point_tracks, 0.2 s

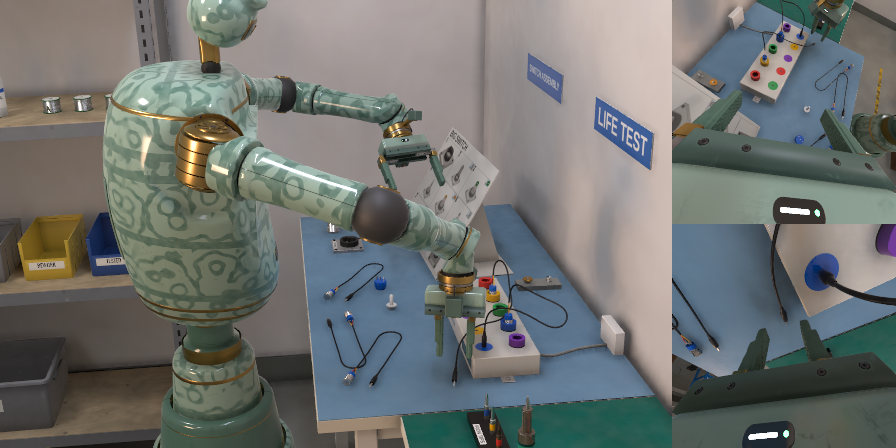R 225 239 1694, 0 98 19, 98 4 -21, 44. L 187 -93 2053, 28 84 -46, -94 15 -29, 110. Base. Camera 898, -4 -93 -35
0: (454.9, 288.0, 1.671)
1: (436.6, 348.0, 1.700)
2: (470.6, 350.3, 1.687)
10: (399.9, 140.8, 2.109)
11: (390.0, 186.3, 2.034)
12: (441.8, 178.5, 2.072)
base: (0.000, 0.000, 0.000)

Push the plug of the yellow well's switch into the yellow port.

0: (454.5, 290.1, 1.672)
1: (436.6, 350.3, 1.702)
2: (470.6, 352.3, 1.688)
10: (399.8, 140.8, 2.109)
11: (389.9, 186.3, 2.034)
12: (441.8, 178.5, 2.072)
